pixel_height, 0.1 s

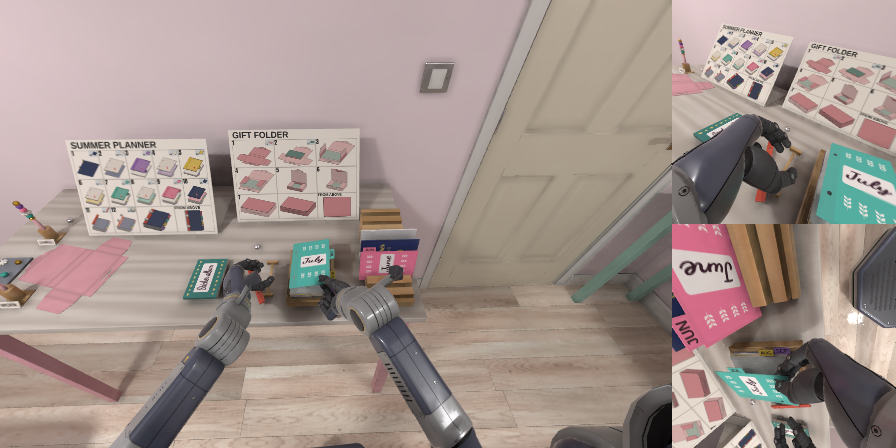R -30 581 386, -62 19 76, 21 97 -7, 0, tips 15 43 124, 23 53 125, 7 53 125, -10 43 56, -22 42 51. L -185 582 407, 43 64 63, 75 13 -64, 30, tips 15 -24 124, 24 -69 125, 7 -70 125, -10 -40 66, -21 -39 60. Base. Camera 665, 0 70 71, 100 0 0

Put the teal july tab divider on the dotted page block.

R323279082501500501500t504531484i496484493m498485492r500499500l500500500 L263273082500500500499t500500500i500500500r500500499l501500499 B500500500
